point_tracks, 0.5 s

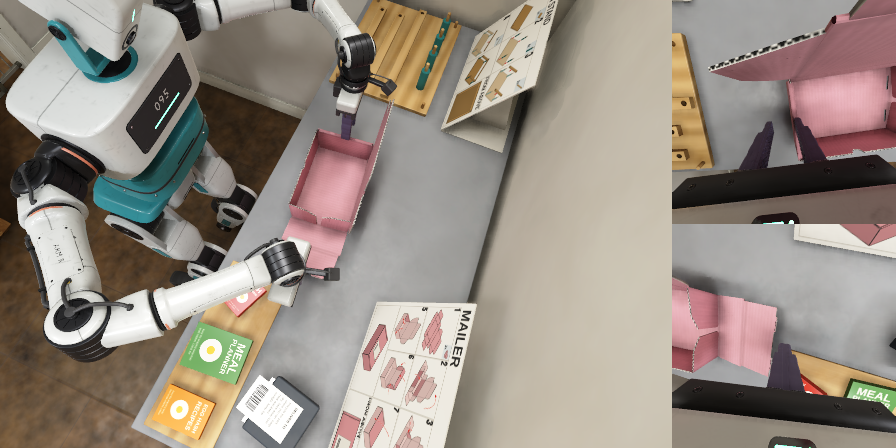R -92 130 904, -1 25 97, -29 93 -24, 0. L 33 -260 1050, -5 40 92, -28 87 -39, 40. Base. Camera 959, 5 -38 -92
0: (290.4, 272.1, 0.788)
1: (297.0, 274.7, 0.907)
2: (294.3, 282.9, 0.902)
10: (351.2, 96.1, 0.940)
11: (344.3, 135.7, 1.038)
12: (350.3, 118.5, 1.062)
base: (0.000, 0.000, 0.000)

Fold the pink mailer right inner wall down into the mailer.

0: (292.7, 272.3, 0.808)
1: (298.9, 274.8, 0.927)
2: (296.3, 282.9, 0.922)
10: (351.1, 100.0, 0.951)
11: (344.2, 138.4, 1.050)
12: (350.2, 120.9, 1.073)
